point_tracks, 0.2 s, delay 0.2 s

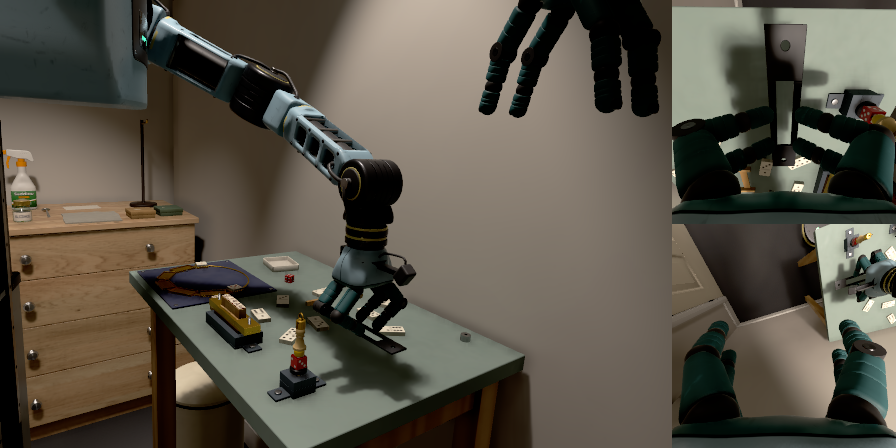R 188 -106 393, -6 98 20, -34 -21 92, 112, tips 19 -66 131, 19 66 131, -19 66 131, -19 -66 131. L 34 160 671, -6 98 19, -80 7 -60, 17, tips 19 17 108, 19 -16 108, -19 -16 108, -19 17 108. Base. Camera 343, 6 -98 -20
0: (579.4, -56.0, 0.369)
1: (626.9, 94.8, 0.332)
2: (503.2, 101.2, 0.453)
3: (0.019, -0.066, 0.131)
4: (0.019, 0.066, 0.131)
5: (-0.019, 0.066, 0.131)
6: (-0.019, -0.066, 0.131)
10: (364.0, 253.5, 0.648)
11: (348.5, 335.9, 0.660)
12: (368.0, 330.4, 0.682)
13: (0.019, 0.017, 0.108)
14: (0.019, -0.016, 0.108)
15: (-0.019, -0.016, 0.108)
16: (-0.019, 0.017, 0.108)
base: (0.000, 0.000, 0.000)

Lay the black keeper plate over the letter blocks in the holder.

0: (579.0, -56.2, 0.369)
1: (626.8, 94.5, 0.332)
2: (503.1, 101.2, 0.453)
10: (368.8, 193.6, 0.631)
11: (352.8, 279.0, 0.644)
12: (371.3, 275.7, 0.665)
13: (0.019, 0.016, 0.108)
14: (0.019, -0.015, 0.107)
15: (-0.019, -0.015, 0.107)
16: (-0.019, 0.015, 0.107)
